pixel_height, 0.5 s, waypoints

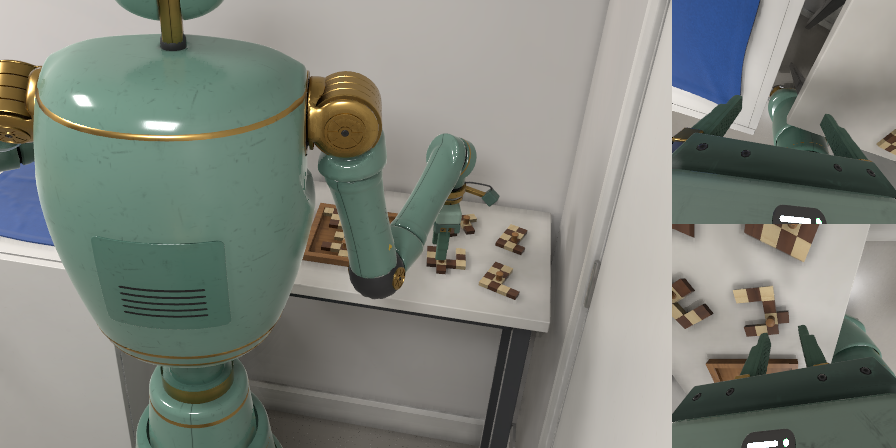R 233 1056 1375, -1 100 0, 3 0 -100, 40. L -385 1046 1454, 0 100 0, 100 0 -3, 110. Base. Camera 1119, 2 59 81, 100 -3 0

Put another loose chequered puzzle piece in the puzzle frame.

R501259058501507499500 L133211073
